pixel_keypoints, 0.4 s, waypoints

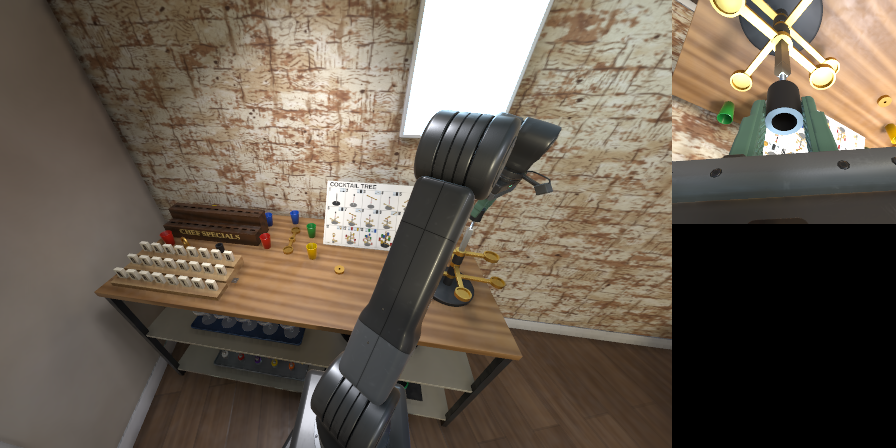R 430 -40 674, -11 69 71, -85 30 -43, 31. Base. Head 9 36. Camera 1487, 0 -81 -58

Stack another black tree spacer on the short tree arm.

R655464567637503555629509562 B500500500
